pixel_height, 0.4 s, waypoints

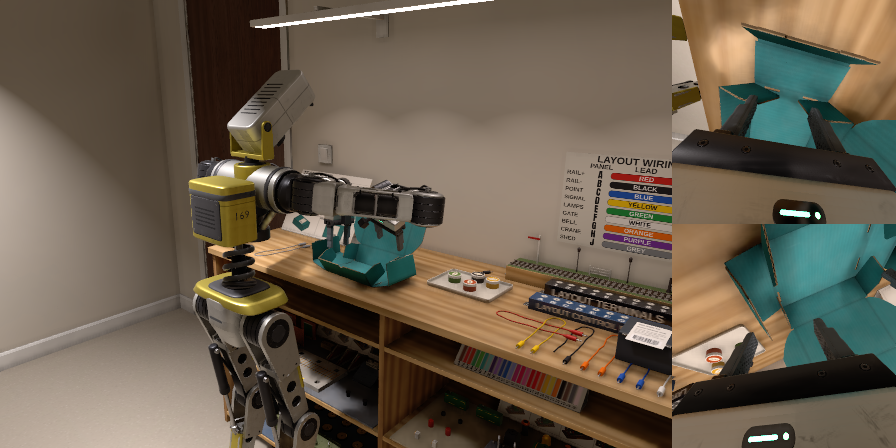R 171 489 1595, 16 87 47, -67 -26 70, 79. L 3 557 1793, -6 100 -7, 72 9 69, 71. Base. Camera 647, 0 26 97, 100 1 0

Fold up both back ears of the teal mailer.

R397247134516493532520 L338246074503500497477 B500500500
